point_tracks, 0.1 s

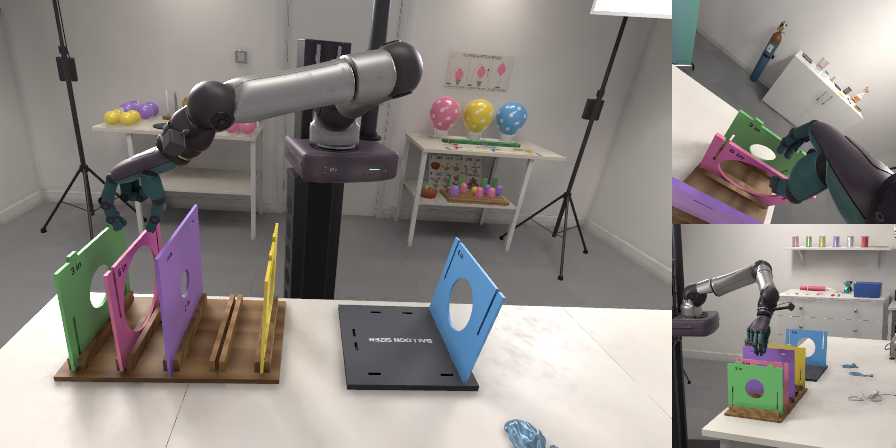R -335 -2 664, -18 90 39, -98 -14 -13, 33, tips 15 22 125, 24 71 126, 6 71 125, -10 40 66, -22 39 59. Base. Camera 1283, 8 -91 -40
0: (132.3, 151.6, 0.618)
1: (150.6, 223.9, 0.668)
2: (117.1, 219.6, 0.661)
3: (0.015, 0.022, 0.125)
4: (0.024, 0.071, 0.126)
5: (0.006, 0.071, 0.125)
6: (-0.010, 0.040, 0.066)
7: (-0.022, 0.039, 0.059)
base: (0.000, 0.000, 0.000)

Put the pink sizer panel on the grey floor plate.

0: (131.9, 153.0, 0.619)
1: (149.9, 225.2, 0.669)
2: (116.5, 220.8, 0.662)
5: (0.007, 0.071, 0.126)
6: (-0.010, 0.040, 0.065)
